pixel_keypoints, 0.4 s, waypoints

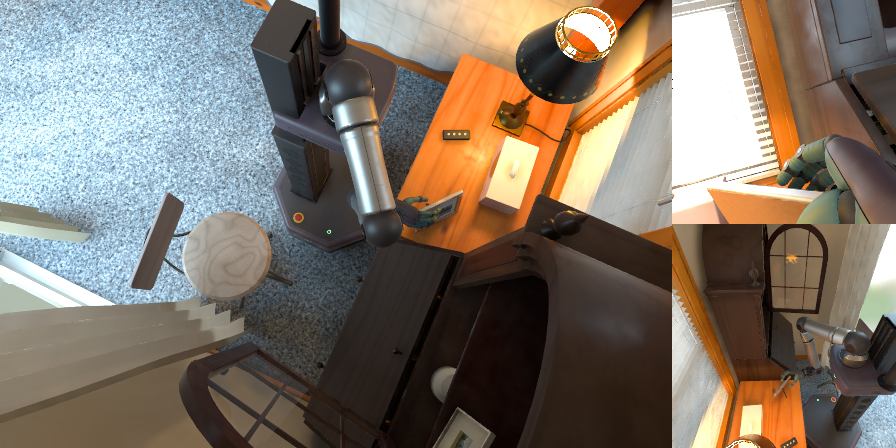R 309 -59 1401, 85 -20 48, 48 65 -58, 48, tips 15 15 124, 21 78 125, 4 78 125, -13 79 122, -27 81 109. Camera 1492, 0 -20 -98

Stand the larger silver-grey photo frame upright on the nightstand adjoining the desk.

R562477483585455486599477481t500499500i500500500m500500500r500500500l500500500
